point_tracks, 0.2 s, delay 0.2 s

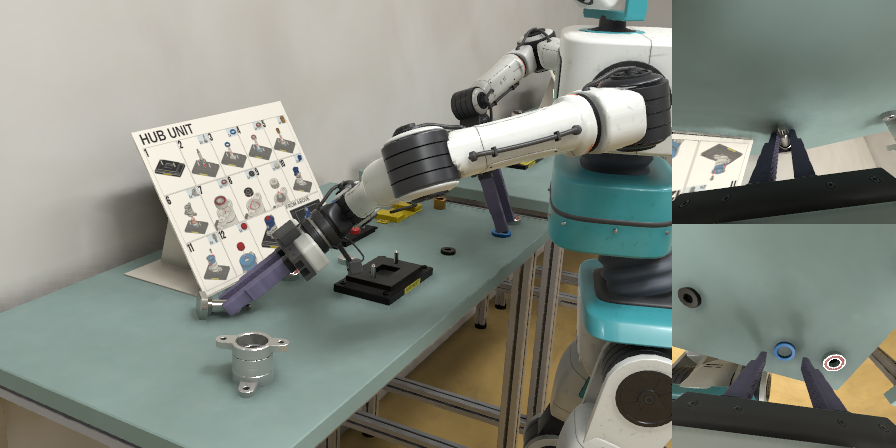R 355 -5 1646, 31 93 16, 37 -28 89, 64. L -170 126 1254, -79 61 -6, 31 31 -90, 19. Base. Camera 531, 2 -95 -31
0: (487.5, 166.6, 1.626)
1: (499.9, 226.1, 1.609)
2: (507.1, 215.1, 1.683)
10: (288.4, 255.5, 1.261)
11: (231.6, 306.3, 1.236)
12: (227.1, 296.6, 1.272)
base: (0.000, 0.000, 0.000)

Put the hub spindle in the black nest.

0: (487.4, 166.6, 1.626)
1: (499.9, 226.1, 1.609)
2: (507.1, 215.1, 1.683)
10: (298.5, 221.4, 1.250)
11: (248.9, 277.8, 1.252)
12: (247.6, 273.2, 1.270)
